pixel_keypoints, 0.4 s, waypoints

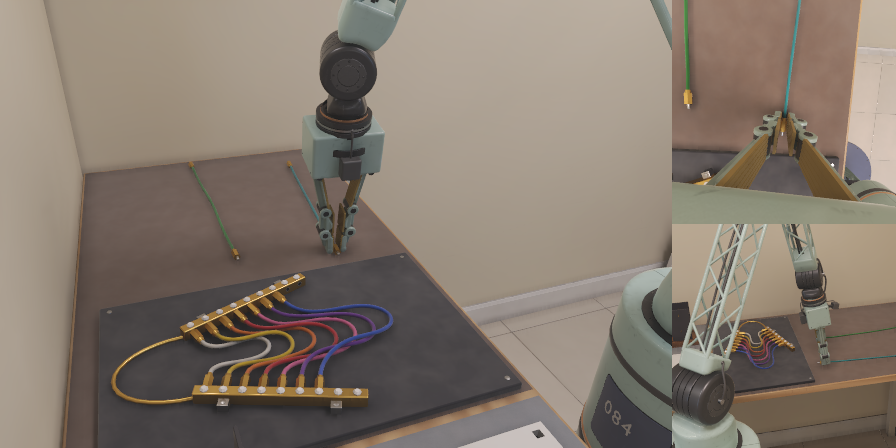R -2 27 1030, -6 79 62, 96 -12 25, 11. Base. Camera 547, 2 -87 -48

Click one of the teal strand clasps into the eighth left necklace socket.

R504429459493512464504511461 B500500500
